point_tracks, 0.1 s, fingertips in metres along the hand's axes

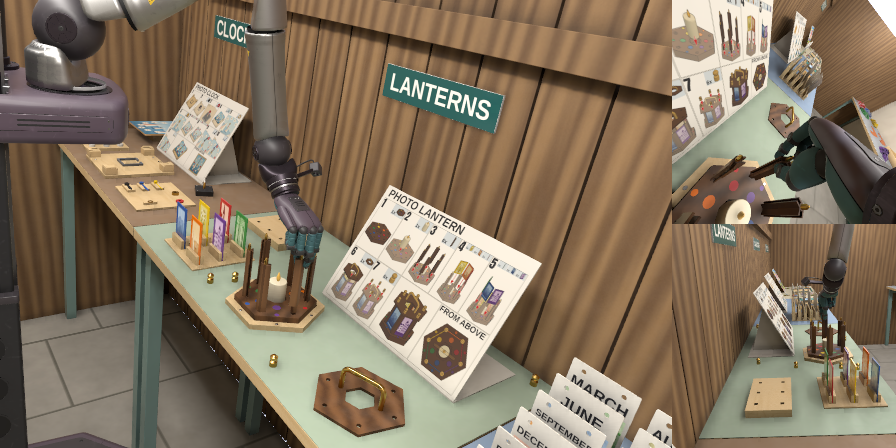R -68 76 1131, -12 95 28, 67 29 -69, 0, tips 14 35 124, 21 53 125, 6 44 70, -10 40 63, -19 36 59. Base. Camera 646, 16 -92 -37
0: (307.5, 203.6, 1.098)
1: (298.3, 258.6, 1.138)
2: (304.5, 261.9, 1.125)
3 thumb: (0.014, 0.035, 0.124)
4 index: (0.021, 0.053, 0.125)
5 middle: (0.006, 0.044, 0.070)
6 ring: (-0.010, 0.040, 0.063)
7 little: (-0.019, 0.036, 0.059)
base: (0.000, 0.000, 0.000)

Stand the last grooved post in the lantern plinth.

0: (307.0, 205.8, 1.099)
1: (297.9, 260.7, 1.140)
2: (304.1, 264.0, 1.126)
3 thumb: (0.017, 0.051, 0.118)
4 index: (0.020, 0.037, 0.118)
6 ring: (-0.010, 0.041, 0.063)
